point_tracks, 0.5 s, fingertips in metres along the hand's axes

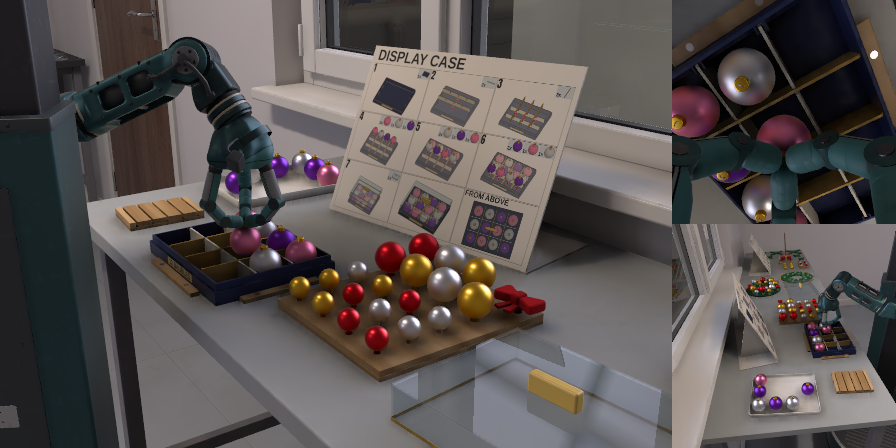R -132 4 1162, 2 95 32, -89 -13 44, 5, tips 0 -11 136, 9 5 136, -10 6 136. Base. Camera 449, -3 -94 -33
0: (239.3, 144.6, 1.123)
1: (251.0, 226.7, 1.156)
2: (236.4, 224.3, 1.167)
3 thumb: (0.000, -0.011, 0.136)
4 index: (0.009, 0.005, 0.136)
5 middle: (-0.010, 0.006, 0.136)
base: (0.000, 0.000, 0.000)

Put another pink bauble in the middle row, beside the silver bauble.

0: (239.6, 156.5, 1.129)
1: (250.4, 237.6, 1.163)
2: (239.0, 235.7, 1.172)
3 thumb: (0.000, -0.006, 0.132)
4 index: (0.003, 0.001, 0.132)
5 middle: (-0.004, 0.001, 0.131)
